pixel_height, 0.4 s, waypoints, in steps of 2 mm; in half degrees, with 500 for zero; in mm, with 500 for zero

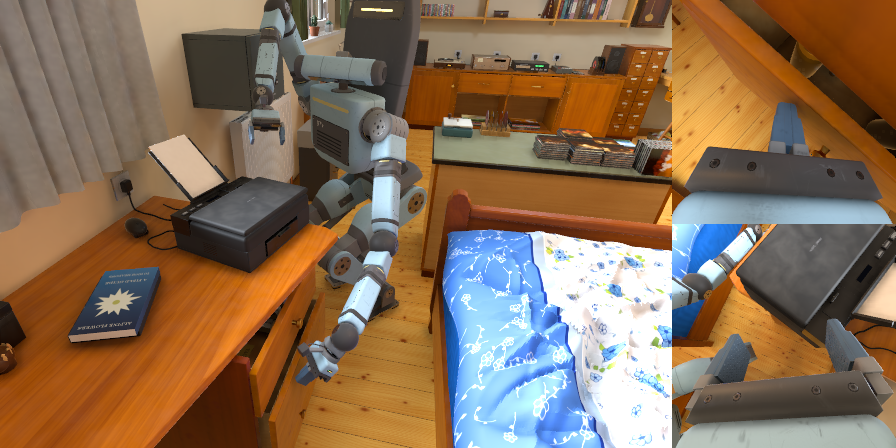R -234 428 1342, 15 69 -71, -94 -12 -32, 94. L -82 936 753, -68 69 -26, -35 0 94, 0. Camera 1102, 1 50 87, 100 -1 0

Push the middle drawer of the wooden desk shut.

R266138338500500500500 L289375083500501501500
